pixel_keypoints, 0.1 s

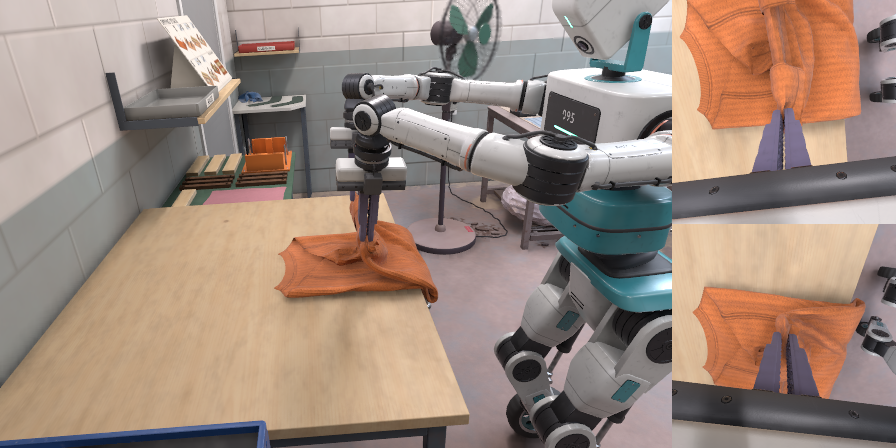R 51 -70 1152, 0 96 27, 100 -1 5, 8. L 63 20 964, -2 81 58, 100 -2 6, 4. Base. Camera 694, -5 -90 -43

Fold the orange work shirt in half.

R514394506509466505517466505 L525451508526524507517523507 B500500500
